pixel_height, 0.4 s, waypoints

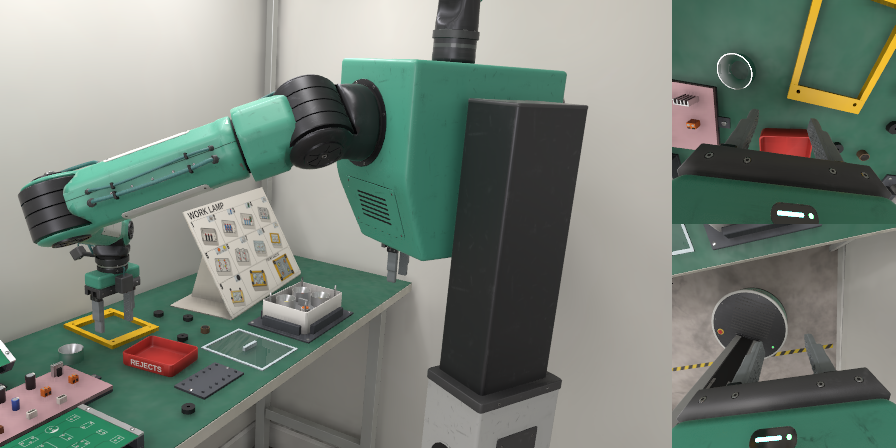R 173 455 1361, 0 100 0, 49 0 87, 56. L -454 560 1238, 0 100 0, 49 0 87, 68. Base. Camera 635, 1 24 97, 100 -6 0

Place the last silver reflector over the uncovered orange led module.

R396272180 L068333060500500500500 B500500500
